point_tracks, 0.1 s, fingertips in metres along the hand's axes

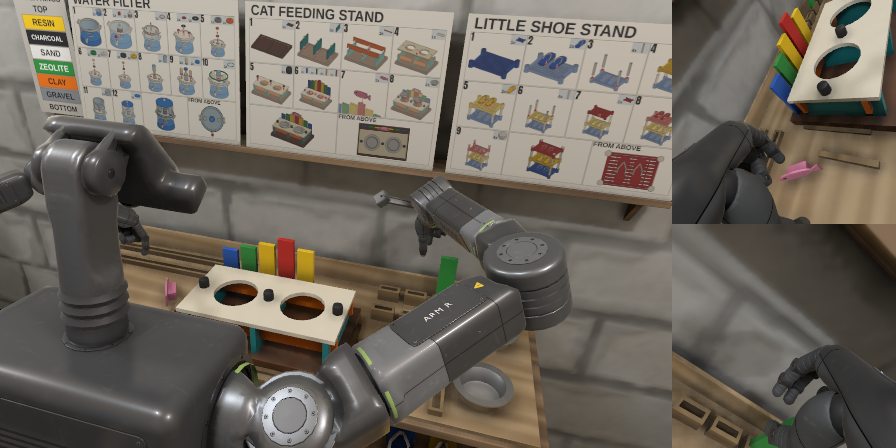R 198 47 1081, 2 79 61, 27 -60 76, 24, tips 15 27 124, 24 67 125, 6 66 125, -10 40 66, -21 39 59. L -453 65 1042, -3 88 47, -88 21 -44, 41, tips 15 -8 124, 14 -85 125, 6 -43 74, -10 -40 66, -21 -39 60. Base. Camera 1510, 3 -88 -47
0: (428.6, 199.8, 1.007)
1: (422.1, 250.1, 1.064)
2: (424.7, 237.7, 1.098)
3 thumb: (0.015, 0.027, 0.124)
4 index: (0.024, 0.067, 0.125)
5 middle: (0.006, 0.066, 0.125)
6 ring: (-0.010, 0.040, 0.066)
7 little: (-0.021, 0.039, 0.059)
10: (114.1, 203.0, 0.986)
11: (109.2, 256.6, 1.029)
12: (139.6, 250.0, 1.056)
13 thumb: (0.015, -0.008, 0.124)
14 index: (0.014, -0.085, 0.125)
15 middle: (0.006, -0.043, 0.074)
16 ring: (-0.010, -0.040, 0.066)
17 little: (-0.021, -0.039, 0.060)
base: (0.000, 0.000, 0.000)

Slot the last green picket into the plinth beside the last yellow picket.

0: (452.8, 203.1, 1.013)
1: (444.6, 252.3, 1.072)
2: (446.6, 239.8, 1.104)
3 thumb: (0.015, 0.028, 0.124)
7 little: (-0.021, 0.039, 0.060)
10: (114.2, 202.8, 0.986)
11: (109.2, 256.4, 1.029)
12: (139.6, 249.8, 1.056)
13 thumb: (0.015, -0.007, 0.124)
15 middle: (0.006, -0.044, 0.073)
